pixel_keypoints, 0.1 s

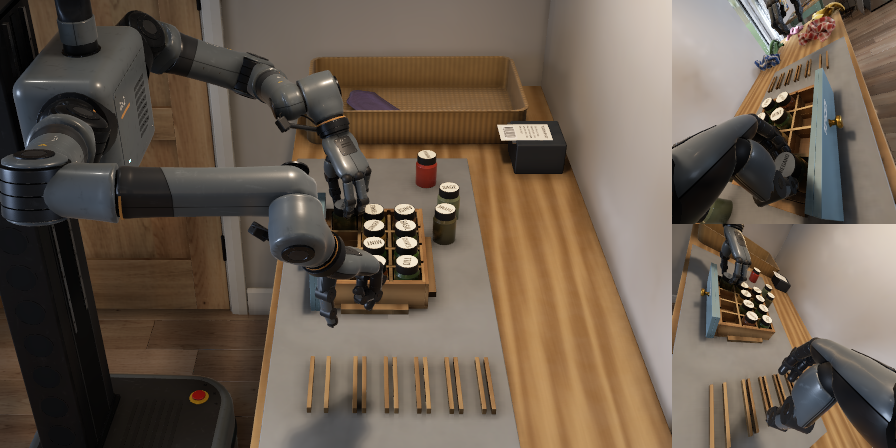R 18 125 1368, 3 84 54, 72 -39 57, 48, tips 17 14 124, 26 79 124, 6 79 125, -13 40 67. L 16 -37 1768, 1 84 54, -55 -45 71, 31, tips 16 -23 123, 26 -71 125, 6 -70 125, -13 -42 57. Camera 1034, -2 -84 -55

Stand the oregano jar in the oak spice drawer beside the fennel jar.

R509523500t500500500i500500500m500500500r500500499 L506393502502470499512482505t505462485i498521494m500520492r500501501
